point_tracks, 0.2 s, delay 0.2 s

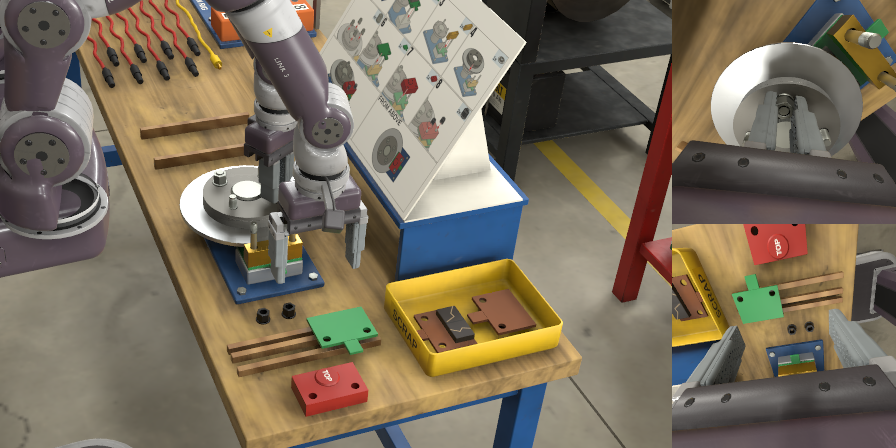R -26 51 1467, -6 80 59, -93 17 -32, 94. L -92 -54 1706, -5 80 60, -61 44 -65, 19. Base. Camera 1070, 6 -81 -59
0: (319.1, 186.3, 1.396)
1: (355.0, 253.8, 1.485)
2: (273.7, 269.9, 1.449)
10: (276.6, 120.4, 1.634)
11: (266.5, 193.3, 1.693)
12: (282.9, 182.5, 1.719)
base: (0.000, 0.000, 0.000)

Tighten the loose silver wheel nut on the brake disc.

0: (319.2, 186.4, 1.396)
1: (355.0, 253.8, 1.485)
2: (273.8, 269.9, 1.449)
10: (277.0, 120.6, 1.634)
11: (270.4, 190.8, 1.699)
12: (279.1, 185.2, 1.712)
